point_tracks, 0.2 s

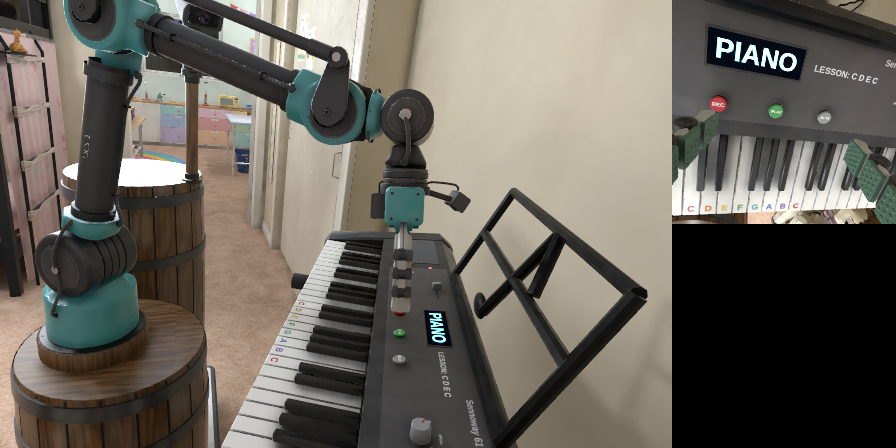R 94 108 589, -3 100 9, -15 9 -98, 116. Camera 1303, 11 -94 -31
0: (402.7, 215.3, 0.578)
1: (399.1, 285.8, 0.656)
2: (399.3, 311.2, 0.522)

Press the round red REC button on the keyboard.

0: (402.5, 215.4, 0.578)
1: (398.9, 285.8, 0.656)
2: (399.1, 311.3, 0.522)
